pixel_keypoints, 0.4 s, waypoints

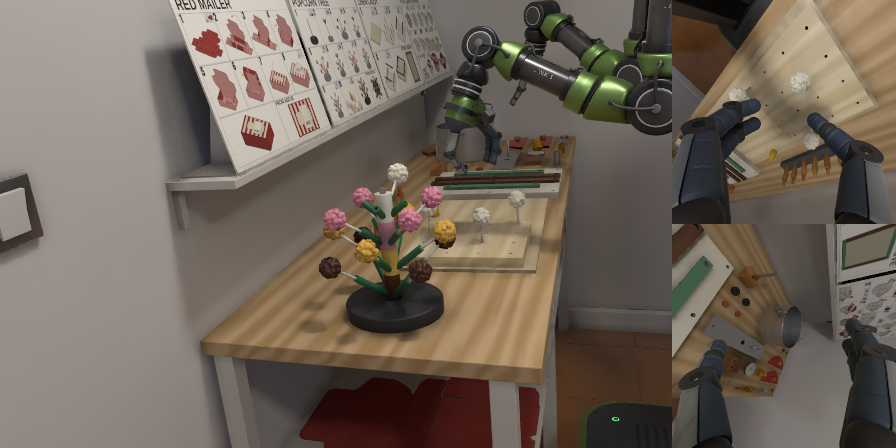R 507 -437 1917, -38 33 87, -37 -91 19, 126, tips 0 -75 146, 12 74 147, -12 74 147. L 297 -130 1342, 29 86 41, -87 42 -25, 51, tips 0 35 146, 12 -33 146, -12 -34 147. Base. Camera 507, -12 -95 -29

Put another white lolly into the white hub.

R690251500675315500655253500i500500500m500500500 L657381564659458574686430568t500500500i500500500m500500500 B500500500
